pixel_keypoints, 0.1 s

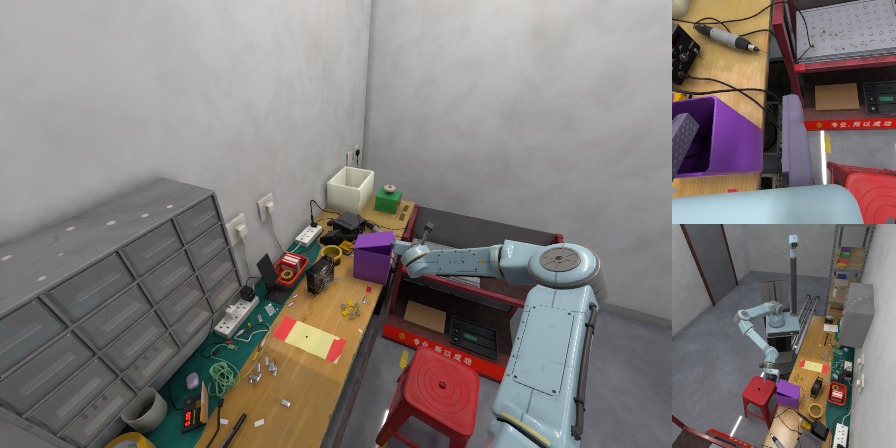R 289 80 928, 26 -15 95, 96 17 -24, 72. Base. Camera 1559, 0 -82 -58

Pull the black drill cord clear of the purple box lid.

R575529480562514482588520482 B500500500
